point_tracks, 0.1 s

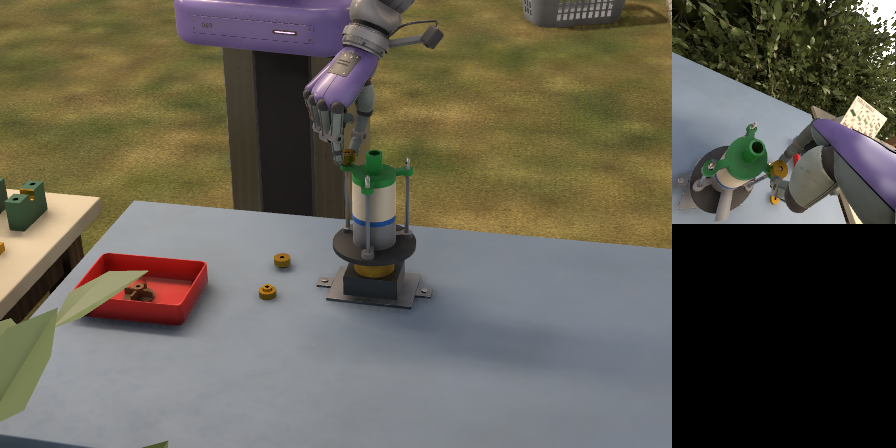R 14 -99 1378, 3 88 47, -66 37 -66, 2, tips 14 32 121, 16 65 122, 7 32 76, -8 28 68, -17 31 59. Base. Camera 1561, -2 -88 -47
0: (343.3, 65.5, 1.321)
1: (350.7, 147.5, 1.385)
2: (340.3, 152.7, 1.371)
3: (0.014, 0.032, 0.121)
4: (0.016, 0.065, 0.122)
5: (0.007, 0.032, 0.076)
6: (-0.008, 0.028, 0.068)
7: (-0.017, 0.031, 0.059)
base: (0.000, 0.000, 0.000)

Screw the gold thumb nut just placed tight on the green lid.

0: (344.2, 65.7, 1.320)
1: (352.5, 149.0, 1.380)
2: (338.6, 151.3, 1.374)
3: (0.018, 0.049, 0.114)
4: (0.018, 0.050, 0.118)
5: (0.007, 0.032, 0.072)
6: (-0.008, 0.028, 0.064)
7: (-0.016, 0.031, 0.058)
